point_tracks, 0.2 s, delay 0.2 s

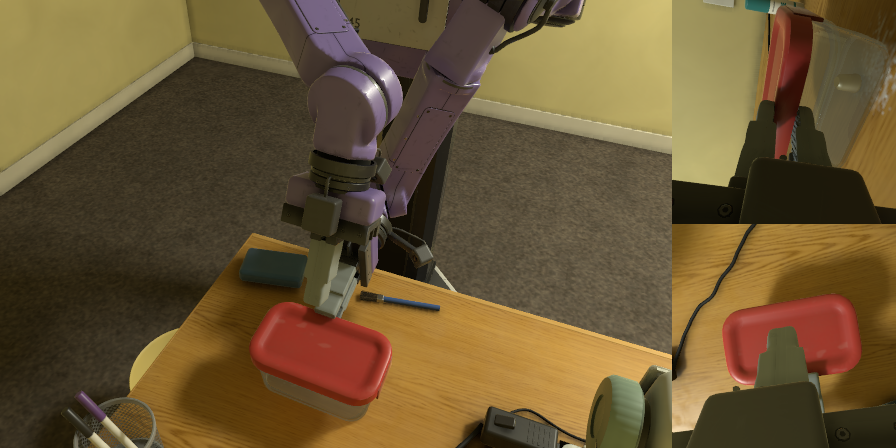R -20 74 618, -19 94 28, -92 -27 28, 0. L -9 113 732, -38 77 -51, 7 58 81, 16. Camera 652, 2 -76 -65
0: (337.2, 185.1, 0.584)
1: (324.8, 292.8, 0.615)
2: (308.2, 287.3, 0.620)
10: (360.8, 238.0, 0.794)
11: (329.0, 316.4, 0.747)
12: (326.7, 303.7, 0.717)

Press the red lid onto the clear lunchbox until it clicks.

0: (337.2, 184.9, 0.584)
1: (324.9, 292.6, 0.615)
2: (308.2, 287.1, 0.621)
10: (361.7, 244.9, 0.806)
11: (329.0, 320.5, 0.754)
12: (328.0, 308.7, 0.728)
